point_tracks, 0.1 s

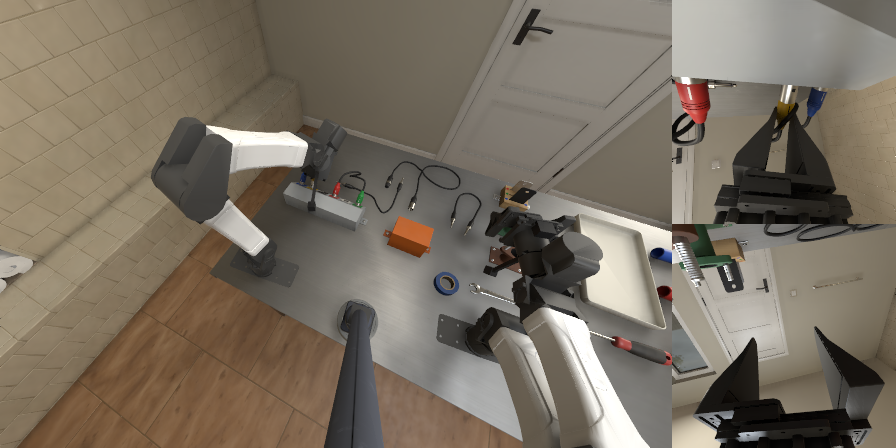R 446 -14 576, 26 -77 58, -97 -19 17, 75. L -68 -161 750, -6 -22 97, -95 -29 -13, 18. Camera 630, 0 -52 -85
0: (518.6, 257.9, 0.506)
1: (528.9, 221.3, 0.568)
2: (488.4, 214.2, 0.584)
10: (313.6, 175.4, 0.633)
11: (309.2, 173.0, 0.747)
12: (320.1, 176.7, 0.752)

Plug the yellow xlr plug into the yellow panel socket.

10: (312.8, 176.6, 0.634)
11: (310.8, 174.2, 0.749)
12: (318.8, 177.1, 0.752)
